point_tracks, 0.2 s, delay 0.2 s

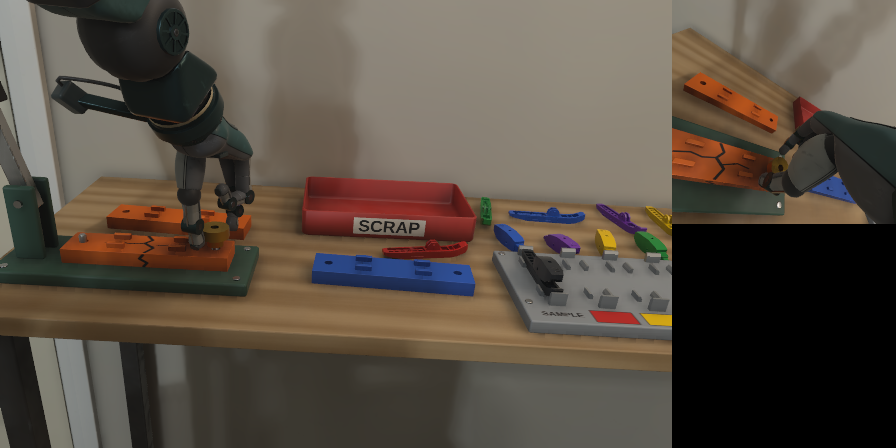R -124 3 590, -5 91 40, 42 -35 84, 23, tips 21 19 125, 15 71 125, 6 43 74. Camera 1080, 5 -91 -40
0: (213.9, 113.7, 0.542)
1: (205.0, 233.4, 0.572)
2: (229.5, 219.1, 0.608)
3: (0.021, 0.019, 0.125)
4: (0.015, 0.071, 0.125)
5: (0.006, 0.043, 0.074)

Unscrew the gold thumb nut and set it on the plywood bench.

0: (212.2, 115.9, 0.534)
1: (204.5, 236.4, 0.566)
2: (227.1, 223.1, 0.599)
3: (0.014, 0.023, 0.124)
5: (0.006, 0.044, 0.075)
